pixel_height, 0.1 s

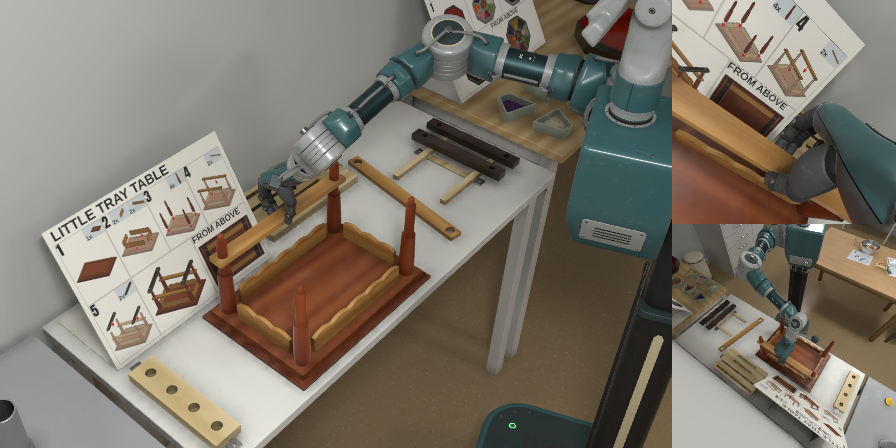R -106 1134 1312, 4 100 -2, -76 5 65, 27, tips 17 24 125, 21 66 126, 5 66 126, -10 40 66, -21 39 60. Base. Camera 1308, 0 66 75, 100 -1 0

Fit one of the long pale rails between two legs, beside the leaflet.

R280221151500500500485t500515497i499492498m500493498r500500500l501500500 B500500500
